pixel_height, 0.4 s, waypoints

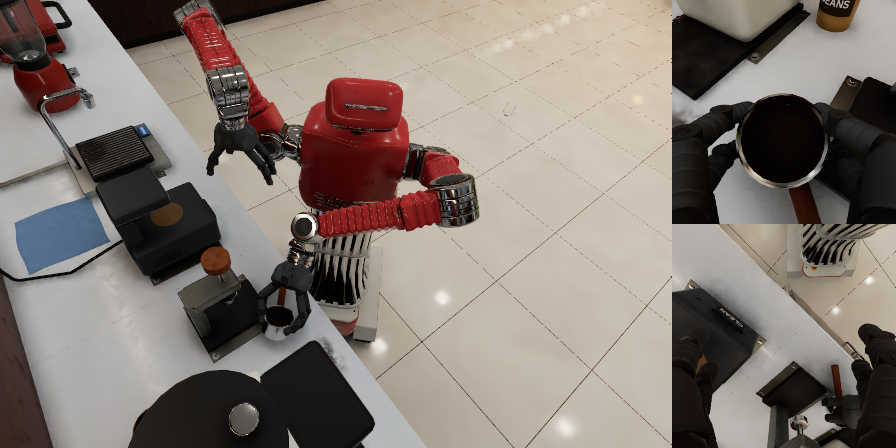R -176 688 664, 0 100 0, 99 0 -14, 126, tips 18 -74 147, 18 74 147, -18 74 147, -18 -74 147. L -67 861 344, -28 60 -75, -94 0 35, 46, tips 19 31 145, 18 -32 145, -18 -39 146, -18 38 146. Camera 918, 7 80 60, 100 -8 0

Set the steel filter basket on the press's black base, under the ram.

R241170231500500500500 L264311061501536500484t499479494i500535487m500545484r500458485
